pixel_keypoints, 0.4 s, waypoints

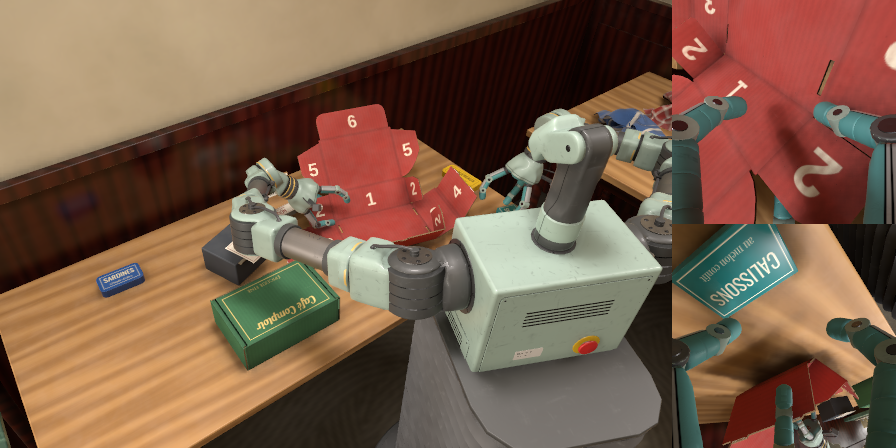R 438 -54 1466, -41 77 49, -59 19 -78, 85, tips 0 -51 146, 44 25 147, -44 25 147. L -6 -42 1511, 73 31 61, -20 95 -25, 70, tips 0 38 145, 39 -23 147, -39 -23 147. Base. Camera 1796, 0 -74 -67

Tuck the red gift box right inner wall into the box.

R688413502669464504654473500t500500500i500500500m500500500 L468459496493505507508457487t500513503i500500500m500500500 B500500499
